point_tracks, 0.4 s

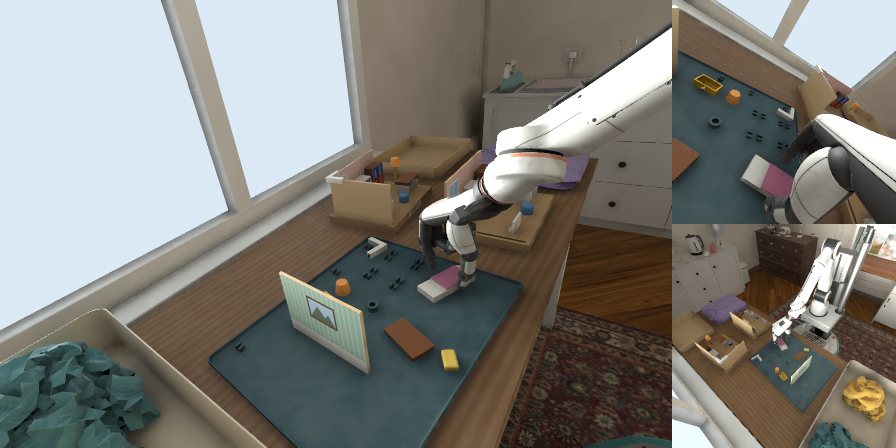R 221 91 701, 15 87 47, -47 -36 81, 37, tips 22 26 177, 21 107 178, 9 62 105, -14 57 94, -30 55 85. Base. Camera 486, -14 -87 -47
0: (445.9, 215.7, 0.644)
1: (456.3, 275.2, 0.678)
2: (435.6, 262.0, 0.724)
3: (0.022, 0.026, 0.177)
4: (0.021, 0.107, 0.178)
5: (0.009, 0.062, 0.105)
6: (-0.014, 0.057, 0.094)
7: (-0.030, 0.055, 0.085)
base: (0.000, 0.000, 0.000)

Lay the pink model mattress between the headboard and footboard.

0: (445.7, 224.4, 0.653)
1: (455.9, 282.8, 0.687)
2: (435.3, 269.1, 0.733)
3: (0.022, 0.027, 0.177)
6: (-0.014, 0.057, 0.093)
